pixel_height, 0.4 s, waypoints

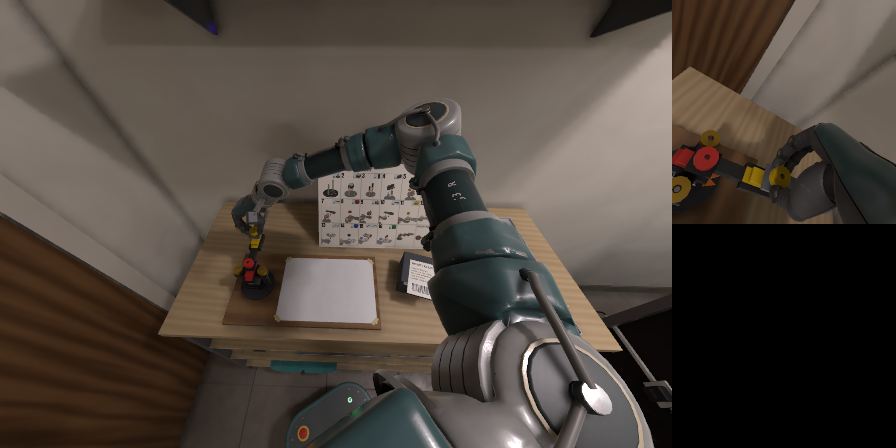R -241 518 410, 0 100 0, -98 0 22, 17, tips 15 32 124, 25 62 125, 7 65 125, -10 41 57, -22 42 51. Base. Head -29 50. Camera 693, 0 77 64, 100 0 0

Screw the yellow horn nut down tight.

R253229177500499499488t500500500i500499500m500500500r500500499l501499500 B500500500 E500500
